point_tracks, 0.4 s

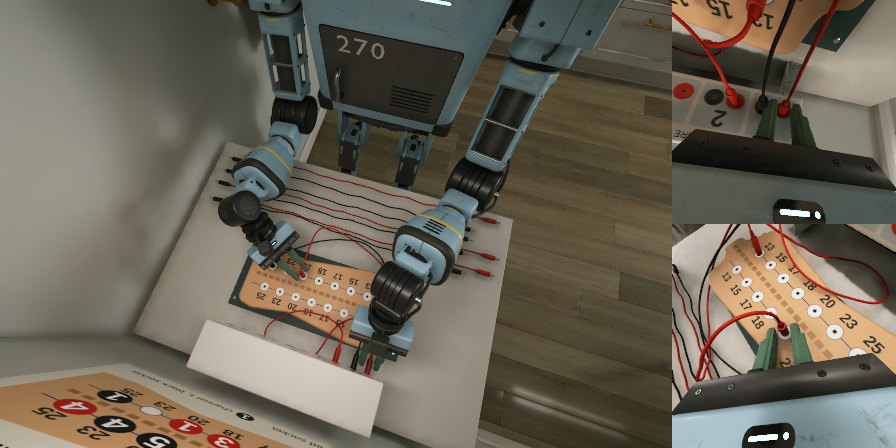R -89 115 786, 57 71 43, -70 68 -20, 19. L 70 280 664, -16 83 53, 95 28 -15, 19. Base. Camera 836, -5 -33 -94
0: (265.6, 236.2, 0.735)
1: (304.0, 264.5, 0.790)
2: (292.3, 276.1, 0.782)
10: (383.5, 320.7, 0.600)
11: (378.5, 363.3, 0.661)
12: (360.0, 356.6, 0.667)
base: (0.000, 0.000, 0.000)

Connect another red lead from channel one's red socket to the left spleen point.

0: (262.6, 233.7, 0.727)
1: (301.5, 262.3, 0.783)
2: (289.6, 274.0, 0.775)
10: (384.8, 317.3, 0.593)
11: (379.6, 360.6, 0.654)
12: (360.9, 353.9, 0.660)
